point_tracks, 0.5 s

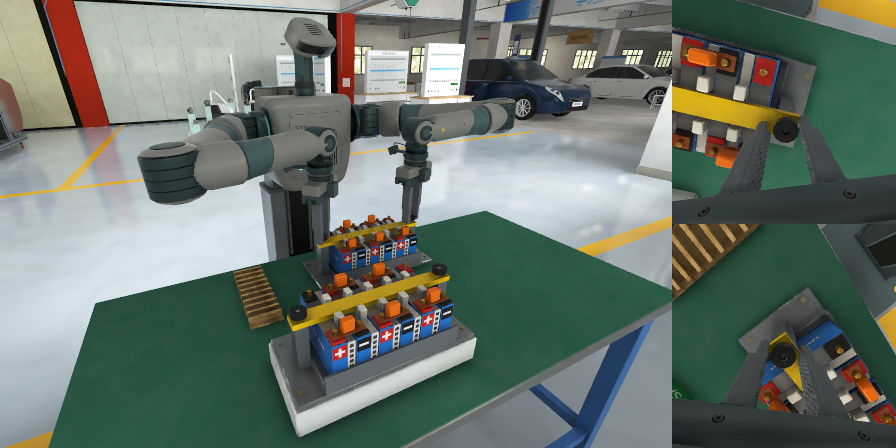R -38 34 903, 2 91 42, 34 -40 85, 37. L 230 -22 1012, 2 91 42, 68 -32 66, 37. Base. Camera 538, -2 -91 -42
0: (319.6, 194.3, 0.852)
1: (317.1, 239.8, 0.879)
2: (324.9, 230.9, 0.927)
10: (412.4, 178.5, 0.961)
11: (414.0, 213.1, 1.031)
12: (404.3, 218.7, 0.993)
base: (0.000, 0.000, 0.000)

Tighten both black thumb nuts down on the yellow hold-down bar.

0: (319.3, 194.6, 0.852)
1: (328.9, 238.3, 0.887)
2: (313.5, 232.7, 0.919)
10: (412.5, 178.4, 0.961)
11: (403.2, 212.6, 1.035)
12: (415.4, 219.0, 0.989)
